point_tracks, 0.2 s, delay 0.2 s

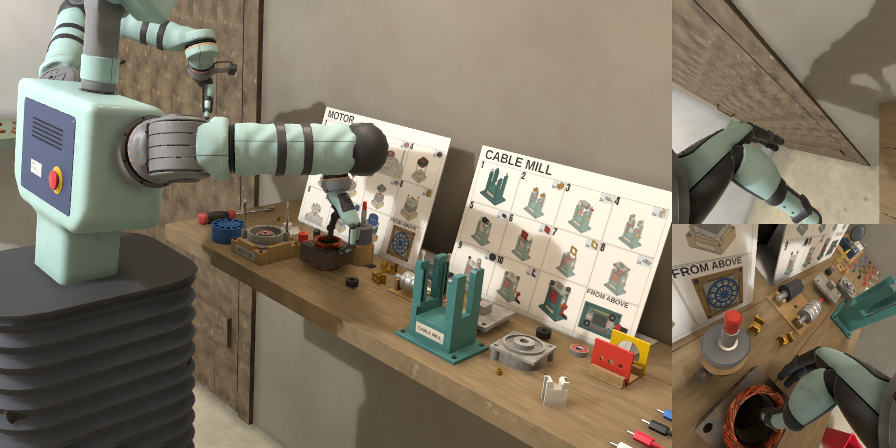R 5 37 1613, -32 77 56, 60 62 -51, 38, tips 13 14 104, 18 65 106, 3 65 105. L -330 -286 1912, -6 95 31, 12 32 -94, 81, tips 13 10 103, 18 -89 104, 3 -90 105. Base. Camera 612, 6 -95 -32
0: (355.6, 196.5, 1.546)
1: (329.1, 231.7, 1.628)
2: (345.2, 248.7, 1.599)
3: (0.013, 0.014, 0.104)
4: (0.018, 0.065, 0.106)
5: (0.003, 0.065, 0.105)
10: (206.6, 64.0, 1.874)
11: (205.6, 115.1, 1.864)
12: (207.3, 108.2, 1.959)
13: (0.013, 0.010, 0.103)
14: (0.018, -0.089, 0.104)
15: (0.003, -0.090, 0.105)
base: (0.000, 0.000, 0.000)

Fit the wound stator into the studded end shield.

0: (354.8, 209.5, 1.555)
1: (328.5, 243.9, 1.637)
2: (344.5, 261.0, 1.607)
3: (0.012, 0.014, 0.104)
